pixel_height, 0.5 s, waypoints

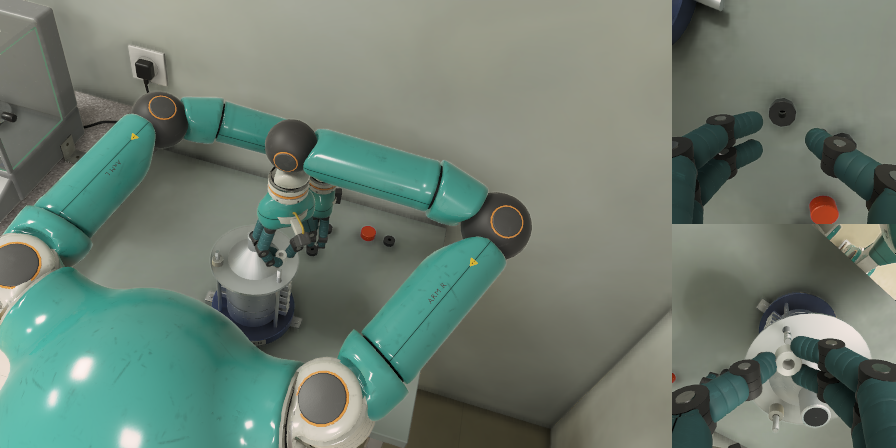R 3 748 599, 0 100 1, -91 1 -42, 8, tips 0 -13 145, 12 13 146, -12 13 146. L 68 932 807, 0 100 0, -5 0 100, 30, tips 0 24 145, 12 -23 146, -12 -23 146. Base. Camera 999, 9 74 67, 99 -12 0

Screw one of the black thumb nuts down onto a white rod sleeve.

R281256240500500500492t500507497i500495498m500494498 L314234060500500500508t500504500i500496500m500496500 B499500500
